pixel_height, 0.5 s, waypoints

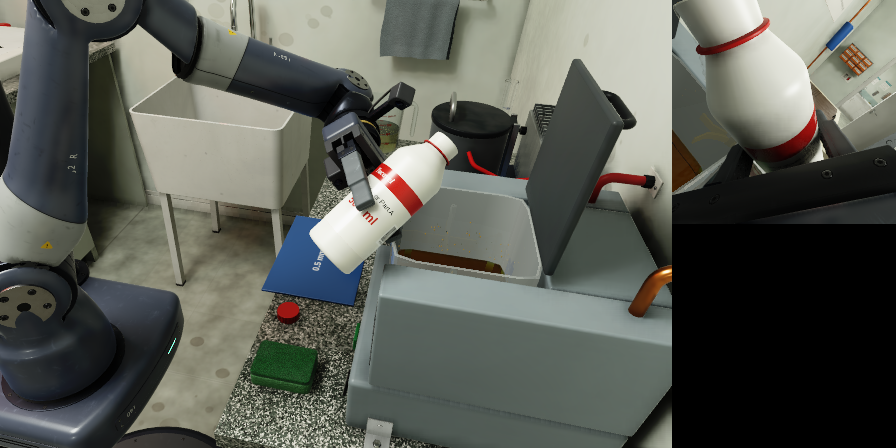R 58 310 432, 18 22 -96, -51 -81 -28, 65. Camera 646, 2 60 80, 100 -3 0

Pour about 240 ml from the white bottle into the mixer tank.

R377214337500500500490
